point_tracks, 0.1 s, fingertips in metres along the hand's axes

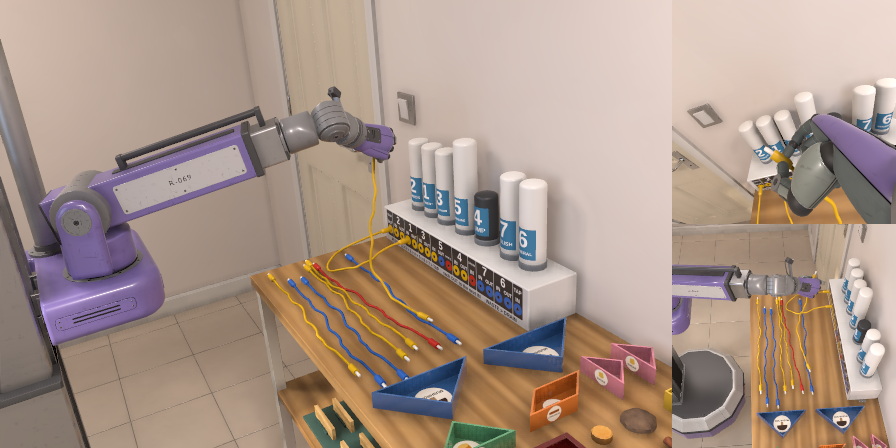R 86 -177 1515, -6 23 97, 100 -3 7, 0, tips 18 37 105, 19 57 103, 7 32 70, -8 28 63, -17 31 56. Base. Camera 767, -11 -92 -38
0: (378.8, 127.2, 1.399)
1: (367.8, 146.7, 1.514)
2: (376.3, 146.5, 1.516)
3 thumb: (0.018, 0.037, 0.105)
4 index: (0.019, 0.057, 0.103)
5 middle: (0.007, 0.032, 0.070)
6 ring: (-0.008, 0.028, 0.063)
7 little: (-0.017, 0.031, 0.056)
base: (0.000, 0.000, 0.000)

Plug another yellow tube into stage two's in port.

0: (368.4, 145.1, 1.454)
1: (362.8, 167.8, 1.567)
2: (371.1, 167.9, 1.567)
3 thumb: (0.022, 0.062, 0.080)
4 index: (0.024, 0.035, 0.086)
5 middle: (0.007, 0.033, 0.069)
6 ring: (-0.008, 0.028, 0.062)
7 little: (-0.016, 0.031, 0.056)
